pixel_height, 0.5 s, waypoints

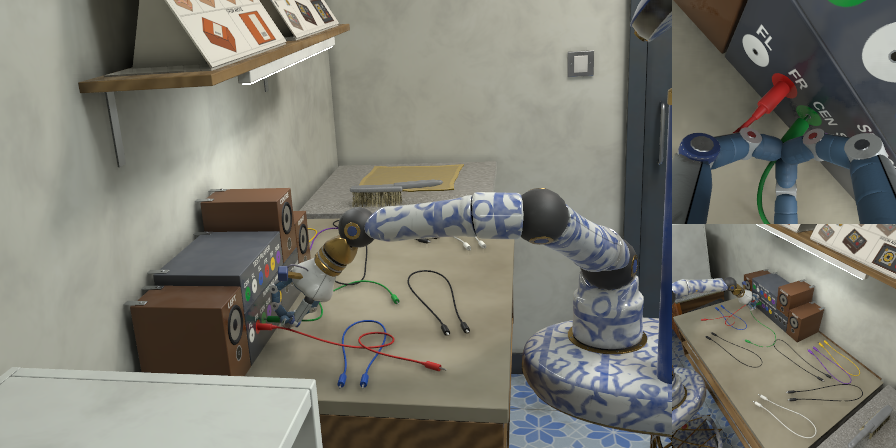R -159 632 1400, -65 75 13, -6 -23 97, 0, tips 0 -9 133, 6 3 130, -7 6 134. Base. Camera 687, -3 30 95, 100 8 0

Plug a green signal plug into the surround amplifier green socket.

R277319054500500500514t500520484i480489480m525484473 B500500500
